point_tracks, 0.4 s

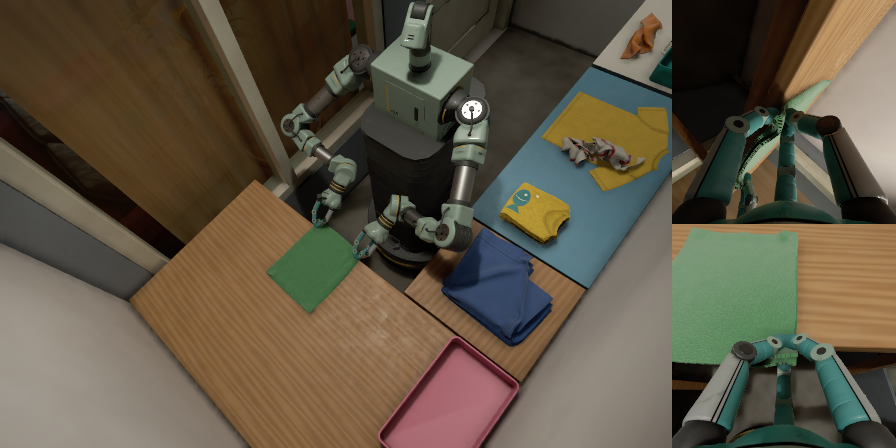R -71 1 1611, -46 85 25, -41 -46 79, 1, tips 0 -3 147, 3 5 148, -14 8 143. L 83 116 1525, -59 75 29, 27 53 -81, 1, tips 0 7 147, 8 -8 147, -7 1 148. Base. Camera 2204, -16 -45 -88
0: (330.9, 196.8, 1.580)
1: (317.9, 224.5, 1.602)
2: (315.9, 222.1, 1.619)
3: (0.000, -0.003, 0.147)
4: (0.003, 0.005, 0.148)
5: (-0.014, 0.008, 0.143)
10: (377.2, 230.1, 1.490)
11: (358.2, 256.0, 1.517)
12: (356.3, 252.6, 1.534)
13: (0.000, 0.007, 0.147)
14: (0.008, -0.008, 0.147)
15: (-0.007, 0.001, 0.148)
base: (0.000, 0.000, 0.000)

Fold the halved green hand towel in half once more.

0: (328.3, 195.7, 1.561)
1: (317.9, 225.9, 1.577)
2: (313.0, 219.4, 1.618)
3: (0.000, 0.023, 0.127)
4: (-0.031, -0.018, 0.114)
5: (0.012, -0.007, 0.124)
10: (374.6, 229.3, 1.469)
11: (356.8, 256.3, 1.500)
12: (354.5, 251.4, 1.523)
13: (0.000, -0.007, 0.139)
14: (-0.009, 0.006, 0.135)
15: (0.015, 0.008, 0.134)
